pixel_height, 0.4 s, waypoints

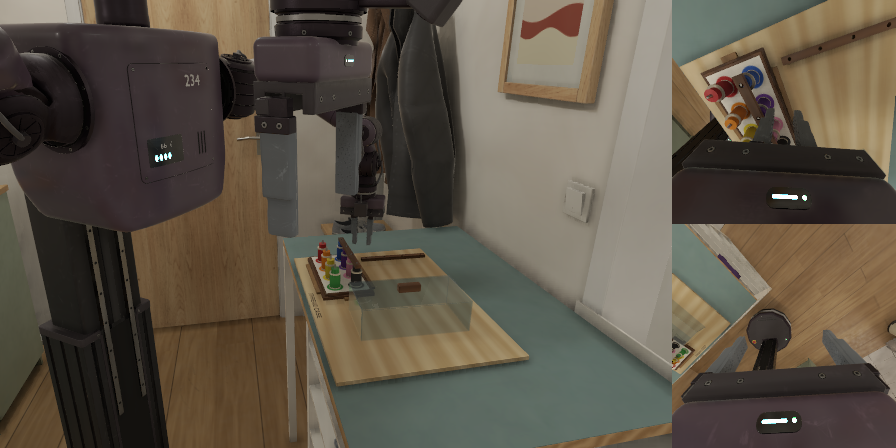R -13 108 368, 0 100 0, -40 0 -92, 110. L 73 454 1153, 0 100 0, 98 0 -21, 27. Base. Camera 559, 0 34 94, 100 -1 0

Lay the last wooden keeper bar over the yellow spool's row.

R318197451500500500500 L373253049500549500500 B500500500
